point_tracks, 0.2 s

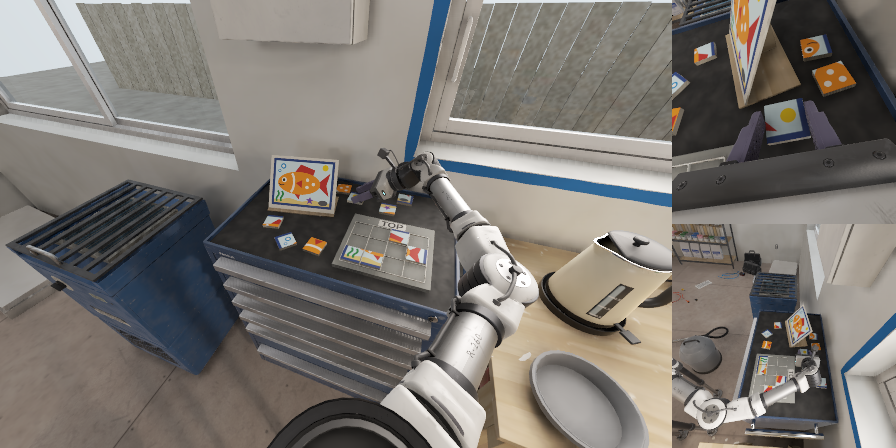R 71 -95 797, -77 25 59, 34 -62 71, 49. Base. Camera 1468, 0 -75 -66
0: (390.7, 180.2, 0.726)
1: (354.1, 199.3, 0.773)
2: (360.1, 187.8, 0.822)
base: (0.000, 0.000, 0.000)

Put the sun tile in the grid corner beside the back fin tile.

0: (404.7, 181.6, 0.690)
1: (365.8, 200.6, 0.740)
2: (370.5, 190.2, 0.781)
